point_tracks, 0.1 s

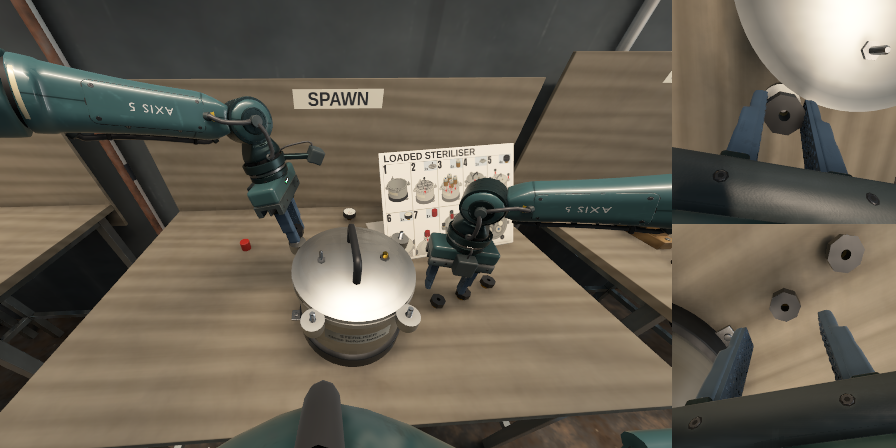R 235 131 483, 0 80 60, 98 13 -16, 56. L -81 13 448, 25 79 56, -10 60 -80, 29. Base. Camera 474, 0 -80 -61
0: (463.3, 241.9, 0.411)
1: (425.6, 280.7, 0.489)
2: (462.8, 286.8, 0.476)
10: (269.8, 175.0, 0.381)
11: (291.6, 237.5, 0.428)
12: (297.5, 222.4, 0.467)
base: (0.000, 0.000, 0.000)

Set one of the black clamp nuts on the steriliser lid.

0: (463.3, 241.9, 0.411)
1: (425.5, 280.7, 0.489)
2: (462.8, 286.7, 0.477)
10: (270.4, 179.8, 0.386)
11: (293.7, 236.3, 0.445)
12: (296.1, 230.0, 0.461)
